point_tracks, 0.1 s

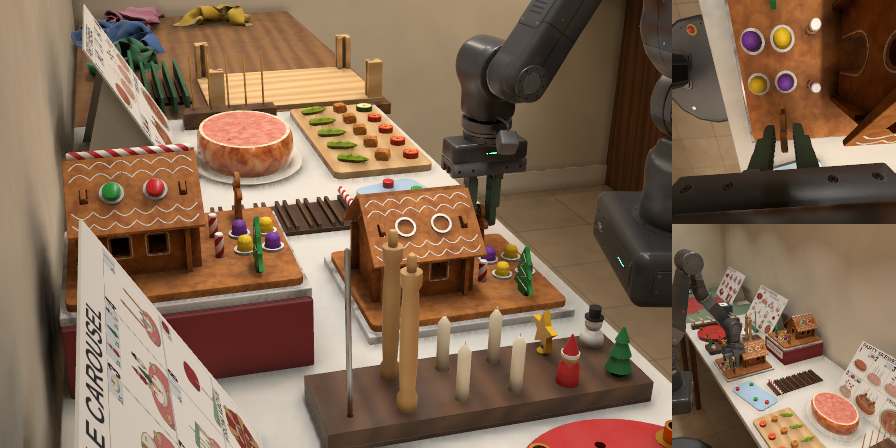R 210 -10 1292, 0 91 41, -97 11 -23, 20. Base. Camera 580, 0 -91 -40
0: (484.4, 137.5, 1.243)
1: (491.7, 214.5, 1.296)
2: (466.2, 217.3, 1.287)
base: (0.000, 0.000, 0.000)

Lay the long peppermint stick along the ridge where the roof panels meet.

0: (484.3, 128.5, 1.237)
1: (491.6, 206.2, 1.291)
2: (466.0, 209.0, 1.281)
